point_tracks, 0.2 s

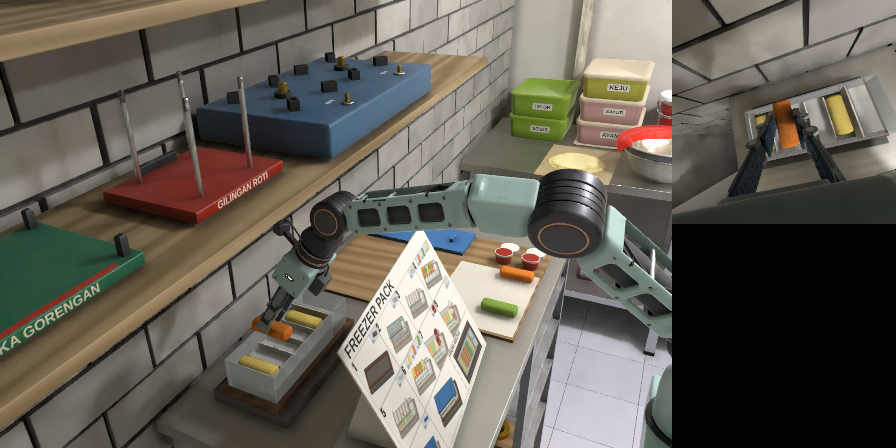R -121 176 1125, -43 68 59, 49 -37 79, 30. Base. Camera 825, -5 -89 -46
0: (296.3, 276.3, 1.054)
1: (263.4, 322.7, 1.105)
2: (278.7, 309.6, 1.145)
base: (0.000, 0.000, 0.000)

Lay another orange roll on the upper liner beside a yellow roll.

0: (293.7, 281.6, 1.045)
1: (266.1, 325.1, 1.107)
2: (272.5, 319.6, 1.123)
